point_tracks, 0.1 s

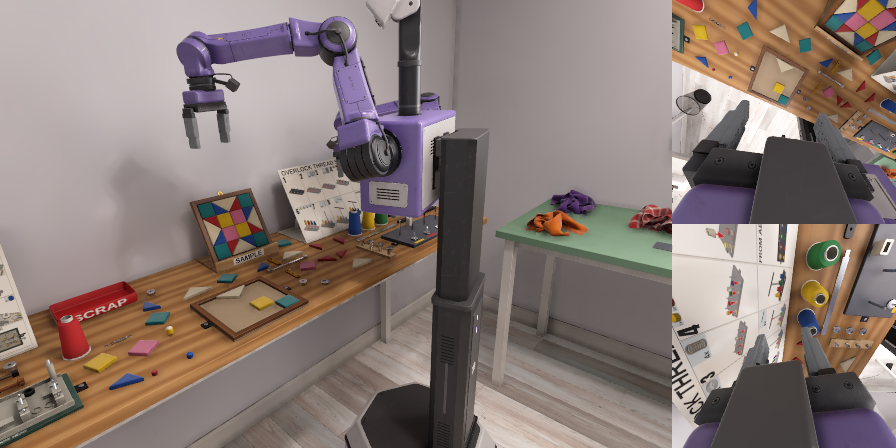R 45 -199 1643, 5 95 32, 86 13 -50, 48. L -321 -213 1044, 5 94 33, 49 -31 81, 94. Base. Camera 577, -5 -94 -33
0: (344.9, 143.6, 1.604)
1: (338.9, 173.1, 1.660)
2: (353.6, 174.2, 1.626)
10: (202.2, 90.4, 1.005)
11: (225.3, 136.6, 1.091)
12: (192.2, 143.0, 0.998)
base: (0.000, 0.000, 0.000)

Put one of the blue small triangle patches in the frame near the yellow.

0: (345.0, 143.5, 1.604)
1: (338.9, 173.0, 1.660)
2: (353.7, 174.1, 1.625)
10: (202.3, 90.3, 1.004)
11: (225.4, 136.6, 1.090)
12: (192.2, 142.9, 0.997)
base: (0.033, -0.002, -0.109)
